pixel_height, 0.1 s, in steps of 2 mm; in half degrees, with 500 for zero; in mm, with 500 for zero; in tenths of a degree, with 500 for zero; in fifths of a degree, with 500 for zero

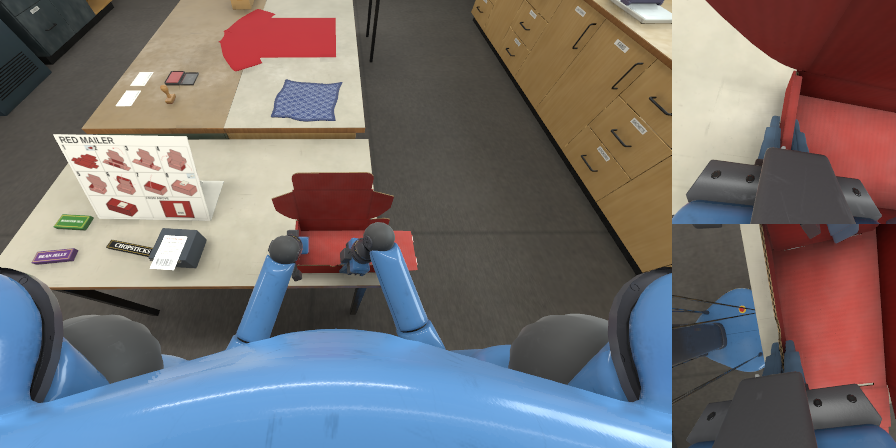R 28 734 262, -34 94 -1, -3 0 100, 7. L -131 752 361, -1 86 51, 100 0 1, 14. Base. Head 0 60. Camera 1583, 0 87 50, 100 0 0

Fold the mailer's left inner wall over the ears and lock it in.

R343268422500498500493 L298242412502500500497 B500500500
